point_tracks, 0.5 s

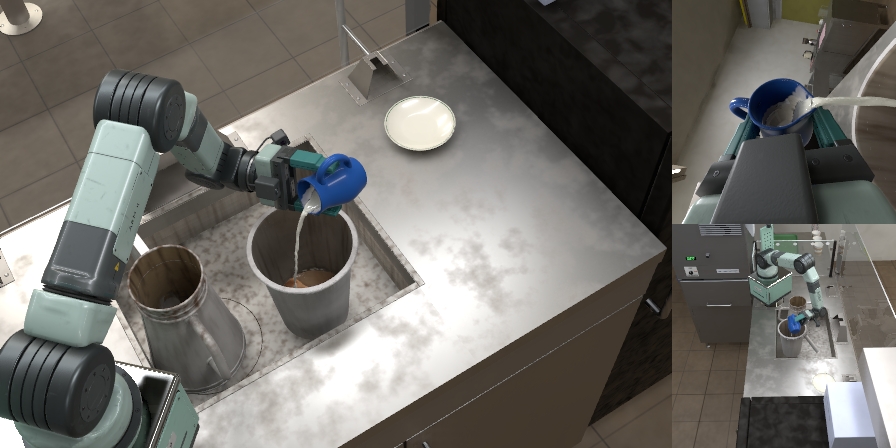R -8 -59 1437, 92 20 -35, 5 80 59, 72. Camera 1385, -8 -55 -83
0: (263.5, 173.1, 1.479)
1: (328.3, 162.3, 1.410)
2: (331.5, 209.8, 1.465)

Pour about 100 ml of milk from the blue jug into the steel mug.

0: (264.7, 171.2, 1.477)
1: (335.7, 169.1, 1.432)
2: (329.9, 209.3, 1.465)
